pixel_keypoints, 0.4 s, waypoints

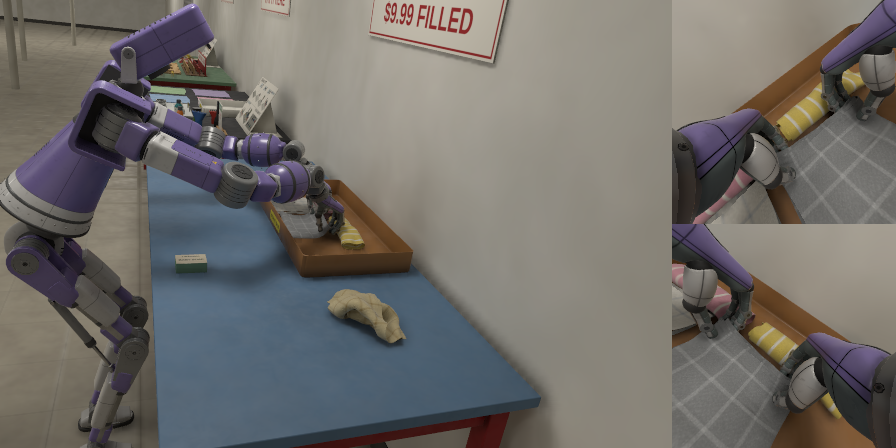R -35 12 1737, -20 86 46, 86 -6 50, 17, tips 15 30 124, 21 63 125, 4 62 125, -13 63 122. L -66 -44 1856, -14 96 24, -99 -12 -9, 17, tips 15 -31 124, 21 -63 125, 4 -63 125, -13 -63 122. Base. Camera 694, 12 -92 -37

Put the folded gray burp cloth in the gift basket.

R493455496484505500496501501t500500500i500500500m500500500r500501500 L482428499478479501486479500t500499500i500500500m500500500r500500500 B500500500
